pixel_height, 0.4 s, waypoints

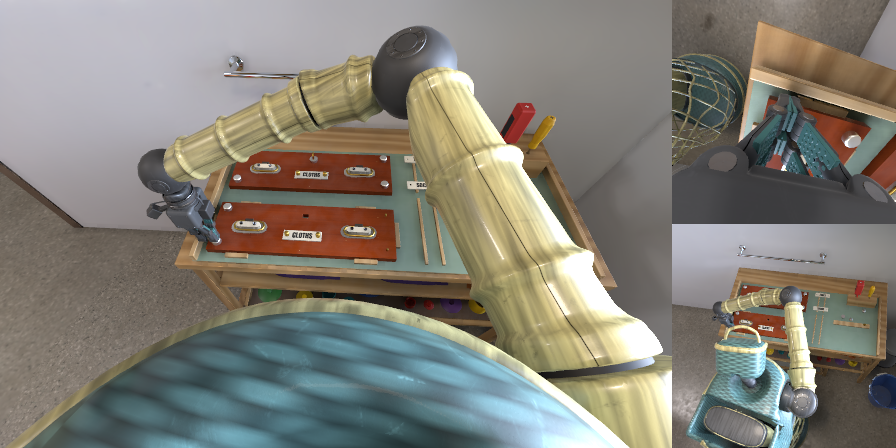R -333 641 408, 0 100 0, 5 0 100, 0. Base. Camera 696, 0 82 57, 100 0 0

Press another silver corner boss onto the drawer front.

R207234054500500501501 B500500500
